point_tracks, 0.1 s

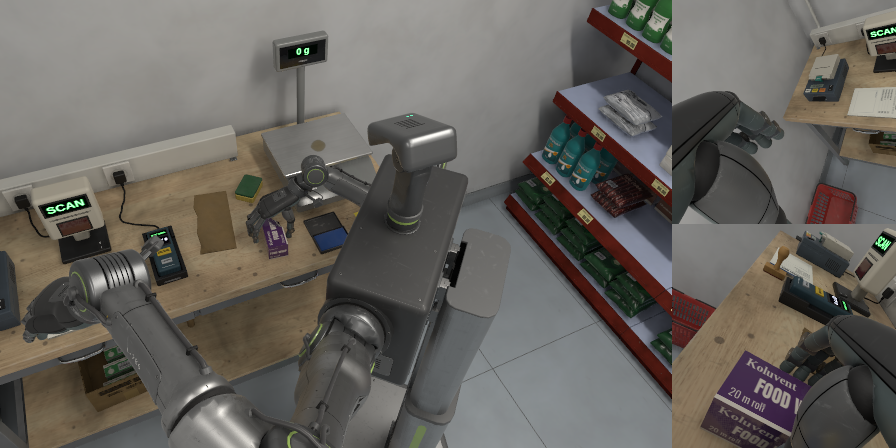R -195 35 1666, -14 77 63, -94 10 -33, 86, tips 18 4 148, 25 108 149, 5 107 149, -15 109 145, -32 111 128. L -383 168 855, -5 65 76, 94 29 -19, 114, tips 18 13 147, 25 -124 148, 5 -124 149, -15 -125 145, -33 -123 122. Camera 2230, 5 -65 -76
0: (274.2, 203.5, 1.591)
1: (288.1, 232.6, 1.684)
2: (254.3, 236.3, 1.649)
3: (0.018, 0.004, 0.148)
4: (0.025, 0.108, 0.149)
5: (0.005, 0.107, 0.149)
6: (-0.015, 0.109, 0.145)
7: (-0.032, 0.111, 0.128)
10: (66.4, 287.1, 0.765)
11: (128.1, 344.6, 0.842)
12: (55.5, 316.3, 0.868)
13: (0.018, 0.013, 0.147)
14: (0.025, -0.124, 0.148)
15: (0.005, -0.124, 0.149)
16: (-0.015, -0.125, 0.145)
17: (-0.033, -0.123, 0.122)

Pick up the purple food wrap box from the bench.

0: (274.2, 203.5, 1.591)
1: (287.5, 232.6, 1.683)
2: (254.8, 236.2, 1.649)
3: (0.018, 0.006, 0.148)
4: (0.025, 0.105, 0.149)
5: (0.005, 0.103, 0.149)
6: (-0.015, 0.106, 0.145)
7: (-0.032, 0.103, 0.130)
10: (66.6, 286.9, 0.765)
11: (128.2, 344.5, 0.843)
12: (55.6, 316.1, 0.868)
